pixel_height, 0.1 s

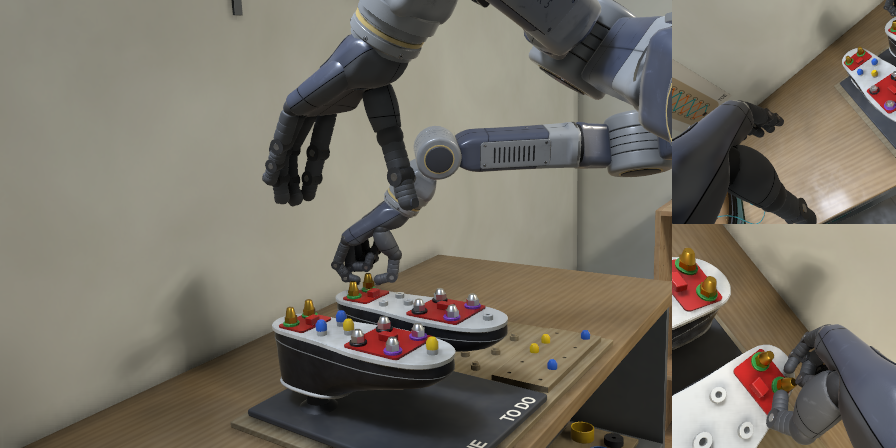R 30 326 1070, 0 100 0, -95 0 32, 11, tips 17 29 106, 18 65 108, 6 44 73, -10 40 64, -22 39 57. L 8 101 619, 0 100 0, 77 0 -64, 96, tips 15 12 123, 21 -106 124, 4 -106 125, -13 -107 122, -28 -104 102. Base. Camera 482, -1 20 98, 100 6 0

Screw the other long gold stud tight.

R369287156500499500499t500500500i500500500m500500501r500500502l500500501 L351192380 B500500500
